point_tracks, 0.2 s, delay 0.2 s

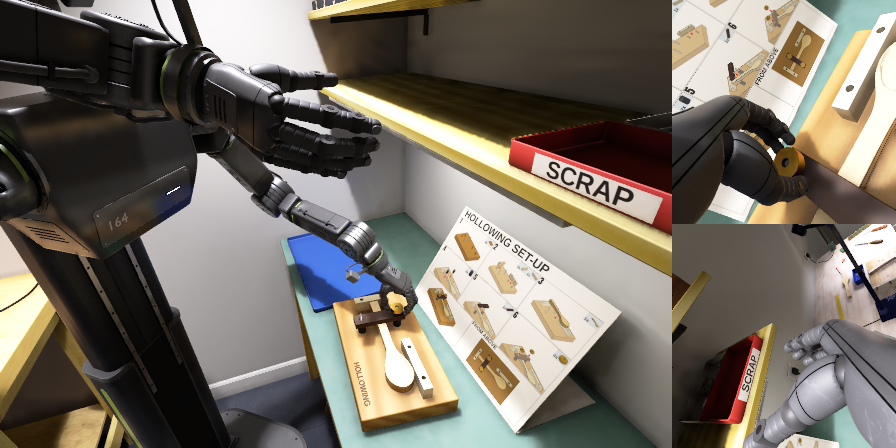R 8 -104 297, 93 -10 35, 32 69 -66, 81, tips 13 -10 103, 18 89 104, 3 90 105, -11 90 102, -24 88 86. L 148 204 837, 7 87 49, -96 -8 28, 31, tips 13 -18 105, 20 -62 106, 5 -61 105, -8 -34 50, -18 -34 44. Base. Camera 703, -8 -87 -49
0: (195.6, 99.5, 0.256)
1: (327.1, 78.8, 0.330)
2: (366.6, 132.6, 0.264)
3: (0.013, -0.010, 0.103)
4: (0.018, 0.089, 0.104)
5: (0.003, 0.090, 0.105)
6: (-0.011, 0.090, 0.102)
7: (-0.024, 0.088, 0.086)
10: (396.7, 267.0, 0.778)
11: (385.2, 305.2, 0.844)
12: (406.3, 308.4, 0.830)
13: (0.013, -0.018, 0.105)
14: (0.020, -0.062, 0.106)
15: (0.005, -0.061, 0.105)
16: (-0.008, -0.034, 0.050)
17: (-0.018, -0.034, 0.044)
base: (0.000, 0.000, 0.000)

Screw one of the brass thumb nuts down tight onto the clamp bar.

0: (194.7, 100.5, 0.255)
1: (326.9, 79.3, 0.329)
2: (366.6, 133.6, 0.263)
10: (395.7, 266.3, 0.779)
11: (385.9, 308.4, 0.834)
12: (405.2, 302.9, 0.844)
13: (0.013, -0.017, 0.105)
14: (0.020, -0.061, 0.106)
16: (-0.008, -0.033, 0.055)
17: (-0.018, -0.033, 0.049)
